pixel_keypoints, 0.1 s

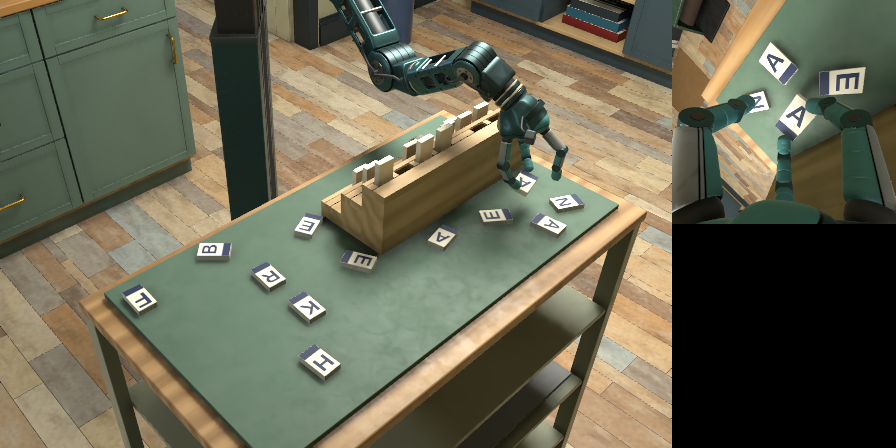R 381 -100 1435, 28 83 48, -80 -7 59, 64, tips 0 -47 153, 33 19 155, -31 18 155. Base. Camera 1776, 0 -78 -63

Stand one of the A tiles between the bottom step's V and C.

R665312468699396465666398464t500500500i490494497m511493497 B500500500
